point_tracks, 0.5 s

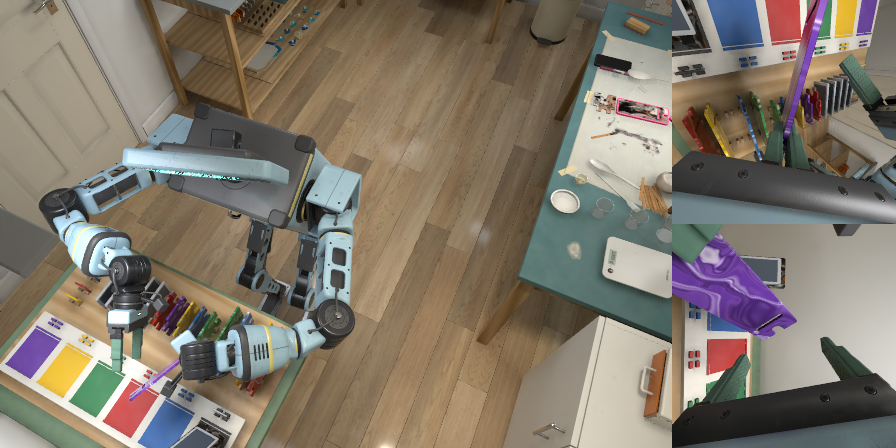R -485 315 1142, -3 100 -1, 1 -1 -100, 98. L -353 312 1194, -35 17 92, -58 -81 -7, 5. Base. Camera 1417, -1 -51 -86
0: (128.0, 307.0, 1.143)
1: (136.4, 352.2, 1.201)
2: (115.2, 365.8, 1.083)
10: (193.9, 355.4, 1.084)
11: (186.3, 347.4, 1.193)
12: (192.5, 355.7, 1.195)
base: (0.000, 0.000, 0.000)

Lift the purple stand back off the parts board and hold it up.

0: (127.9, 307.0, 1.144)
1: (136.3, 352.2, 1.202)
2: (115.1, 365.8, 1.084)
10: (178.0, 374.4, 1.054)
11: (169.5, 359.3, 1.161)
12: (173.8, 366.4, 1.164)
